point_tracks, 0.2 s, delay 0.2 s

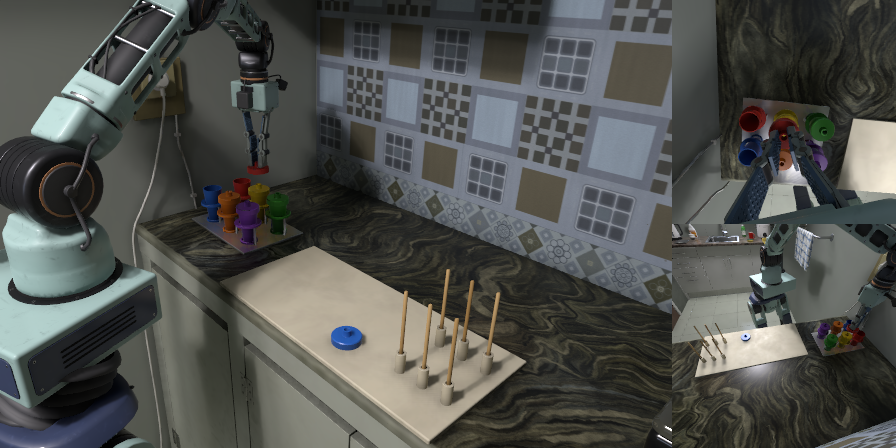R -190 -161 1277, -2 91 41, 89 20 -41, 14. Base. Camera 560, 2 -91 -42
0: (254.7, 107.4, 1.229)
1: (251.0, 155.9, 1.284)
2: (262.6, 158.0, 1.270)
base: (0.000, 0.000, 0.000)

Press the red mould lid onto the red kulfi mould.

0: (249.0, 108.1, 1.258)
1: (246.5, 155.5, 1.313)
2: (256.3, 157.3, 1.301)
